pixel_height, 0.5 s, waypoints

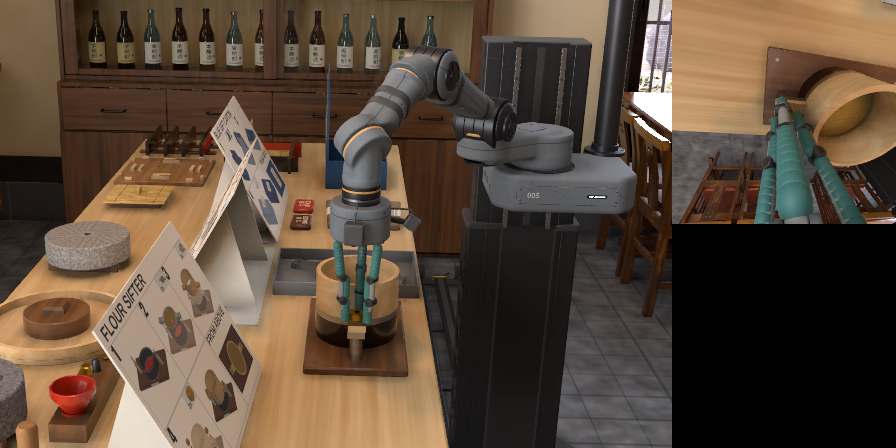R 50 668 1486, 0 100 0, -76 0 65, 27. Base. Camera 772, 1 32 95, 100 -2 0

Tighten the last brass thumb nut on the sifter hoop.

R356311104500636500493 B500500500
